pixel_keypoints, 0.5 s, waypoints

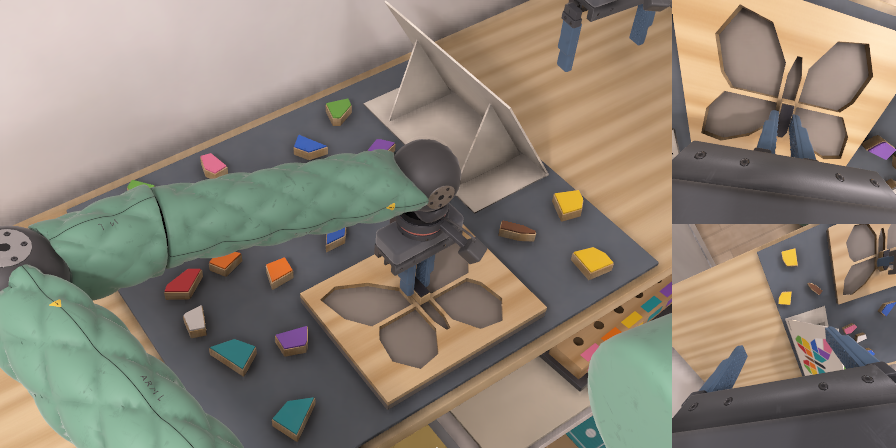R 353 -235 1269, 0 67 75, -89 35 -31, 110. L 109 79 1324, 0 67 75, -83 42 -37, 17. Camera 1092, 0 -66 -75

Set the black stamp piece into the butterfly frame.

R783129500802214500724257500 L582503506567596506585580505
